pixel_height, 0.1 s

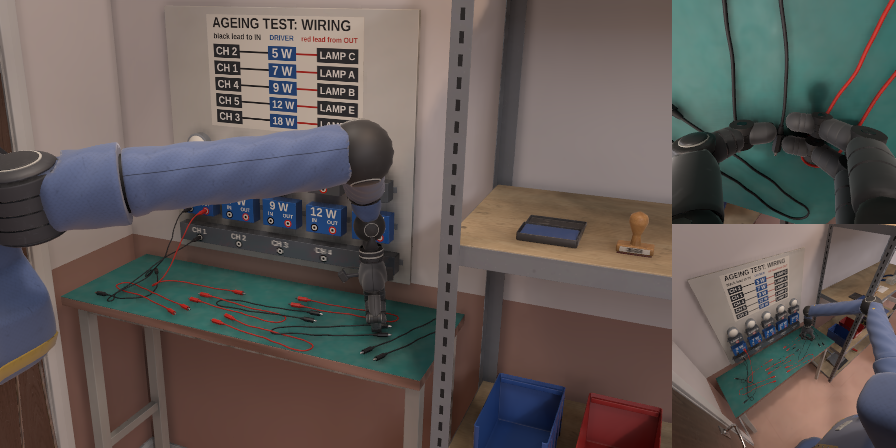R 102 814 1623, 8 100 -3, 4 3 100, 8, tips 0 -20 158, 15 11 159, -15 9 160. Base. Camera 817, 0 32 95, 100 0 0

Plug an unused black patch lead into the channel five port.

R376327000499500500499t500500500i500498502m500501500 B500500500
